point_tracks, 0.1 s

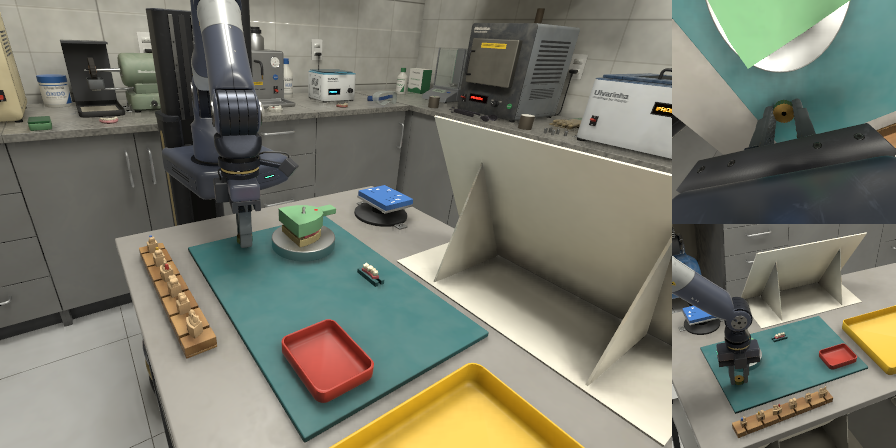R -170 22 708, -5 89 45, 35 43 -83, 26. Camera 375, 5 -89 -45
0: (239.6, 173.7, 0.654)
1: (241.8, 229.5, 0.727)
2: (245.6, 241.0, 0.689)

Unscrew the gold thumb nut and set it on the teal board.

0: (240.0, 177.9, 0.657)
1: (243.3, 236.3, 0.719)
2: (244.9, 241.3, 0.703)
